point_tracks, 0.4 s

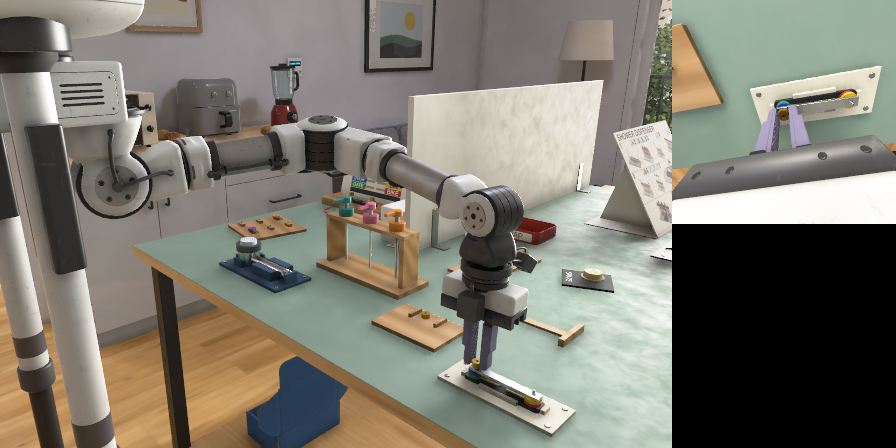R 209 197 787, 0 95 30, 72 21 -66, 15. Base. Camera 1317, -1 -95 -30
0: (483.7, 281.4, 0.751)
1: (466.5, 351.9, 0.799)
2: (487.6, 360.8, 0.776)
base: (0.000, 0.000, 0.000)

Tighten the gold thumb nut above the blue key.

0: (483.9, 281.2, 0.752)
1: (476.0, 352.7, 0.797)
2: (477.8, 359.9, 0.778)
